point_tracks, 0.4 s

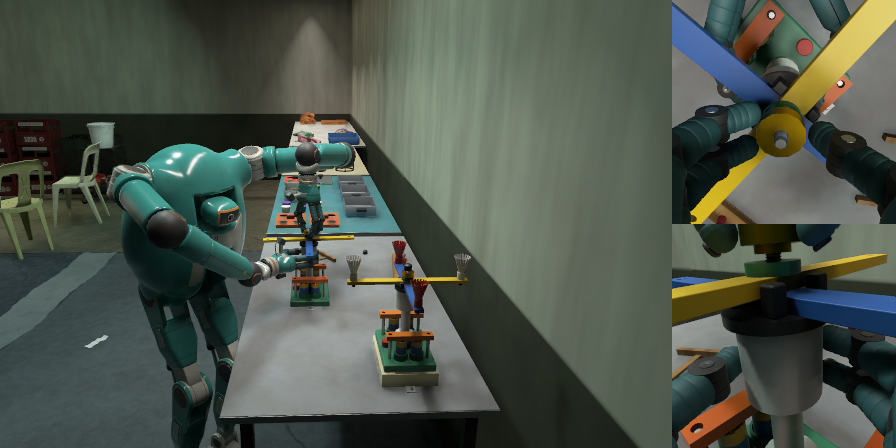R -87 92 1627, 67 -21 71, 74 20 -64, 42, tips 0 -32 145, 12 28 147, -12 28 146. L -86 17 1612, 0 96 28, -67 -21 71, 29, tips 0 24 146, 12 -22 147, -12 -23 146. Base. Camera 1506, 1 -96 -29
0: (278.7, 262.6, 1.542)
1: (300.3, 250.1, 1.647)
2: (314.4, 254.8, 1.608)
3: (0.000, -0.032, 0.145)
4: (0.012, 0.028, 0.147)
5: (-0.012, 0.028, 0.146)
10: (306.9, 190.8, 1.579)
11: (302.5, 226.9, 1.630)
12: (312.6, 230.2, 1.595)
13: (0.000, 0.024, 0.146)
14: (0.012, -0.022, 0.147)
15: (-0.012, -0.023, 0.146)
base: (0.000, 0.000, 0.000)

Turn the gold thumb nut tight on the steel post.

0: (278.6, 262.6, 1.542)
1: (301.8, 250.7, 1.642)
2: (312.5, 254.3, 1.612)
3: (0.000, -0.017, 0.141)
4: (0.012, 0.017, 0.144)
5: (-0.012, 0.017, 0.144)
10: (306.5, 190.8, 1.577)
11: (299.1, 228.8, 1.609)
12: (315.3, 228.4, 1.612)
14: (0.012, -0.023, 0.147)
15: (-0.012, -0.024, 0.146)
